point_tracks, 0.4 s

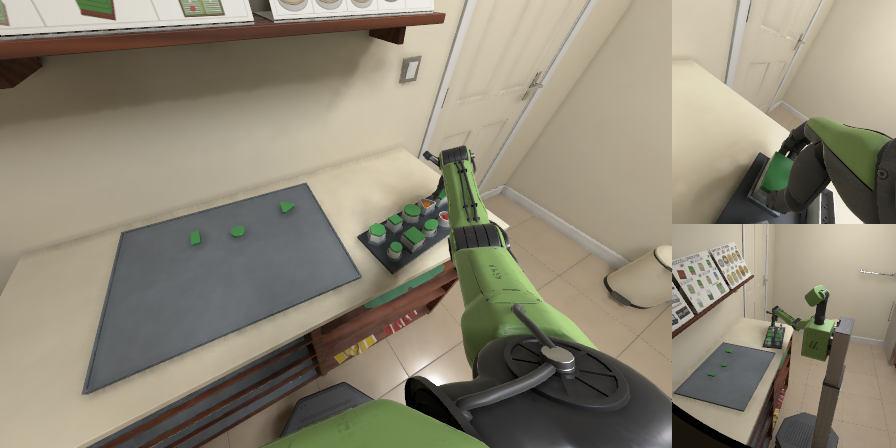R 393 -117 824, -6 60 80, 81 -44 39, 50, tips 15 12 124, 24 76 125, 6 77 125, -10 43 56. Base. Head -18 48. Camera 593, 0 -67 -74
0: (457.8, 165.0, 0.728)
1: (435.7, 195.0, 0.810)
2: (447.6, 187.7, 0.837)
3: (0.015, 0.012, 0.124)
4: (0.024, 0.076, 0.125)
5: (0.006, 0.077, 0.125)
6: (-0.010, 0.043, 0.056)
base: (0.000, 0.000, 0.000)
head: (-0.314, 0.839)

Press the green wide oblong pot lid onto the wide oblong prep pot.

0: (458.7, 162.6, 0.724)
1: (437.8, 192.6, 0.807)
2: (447.1, 186.9, 0.829)
3: (0.018, 0.047, 0.116)
4: (0.022, 0.059, 0.122)
5: (0.006, 0.060, 0.120)
head: (-0.312, 0.840)
